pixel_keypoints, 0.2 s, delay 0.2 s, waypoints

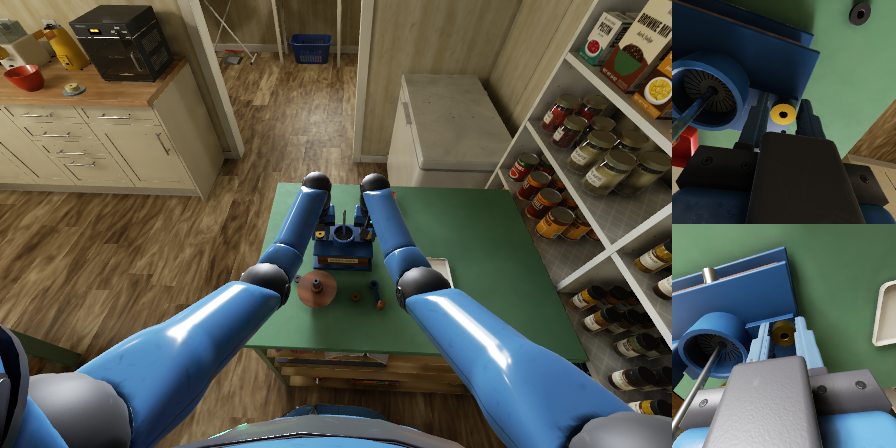R 104 39 926, 0 61 79, 99 9 -7, 27. L -52 36 931, 0 62 79, -100 5 -4, 34. Base. Camera 864, 0 -61 -79

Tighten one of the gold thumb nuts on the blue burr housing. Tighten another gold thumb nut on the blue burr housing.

R534481501520514502540518499 L482479499473515499494514499 B500500499
